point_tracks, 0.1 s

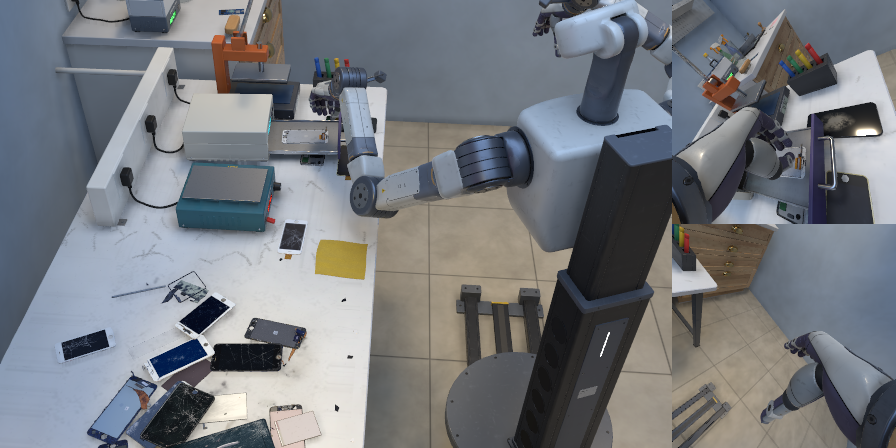R 564 -485 2035, 1 74 67, -28 -64 71, 96, tips 15 -12 123, 21 106 124, 4 106 125, -13 107 122, -28 104 102. L -14 -307 2121, -9 66 75, 43 70 -57, 8, tips 15 -35 123, 21 -57 125, 4 -60 124, -12 -61 122, -28 -63 109. Base. Camera 1301, -1 -74 -67
0: (555.3, -1.1, 1.954)
1: (557.5, 51.6, 1.994)
2: (536.7, 31.0, 2.076)
3: (0.015, -0.012, 0.123)
4: (0.021, 0.106, 0.124)
5: (0.004, 0.106, 0.125)
6: (-0.013, 0.107, 0.122)
7: (-0.028, 0.104, 0.102)
10: (333.7, 77.8, 2.031)
11: (332.1, 115.7, 2.113)
12: (327.7, 109.3, 2.129)
13: (0.015, -0.035, 0.123)
14: (0.021, -0.057, 0.125)
15: (0.004, -0.060, 0.124)
16: (-0.012, -0.061, 0.122)
17: (-0.028, -0.063, 0.109)
base: (0.000, 0.000, 0.000)

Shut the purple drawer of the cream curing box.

0: (555.4, -1.1, 1.954)
1: (557.5, 51.7, 1.994)
2: (536.7, 31.0, 2.076)
10: (352.2, 79.6, 2.031)
11: (346.5, 115.0, 2.118)
12: (341.8, 110.7, 2.126)
13: (0.016, -0.048, 0.119)
14: (0.021, -0.051, 0.123)
15: (0.004, -0.057, 0.123)
16: (-0.012, -0.062, 0.121)
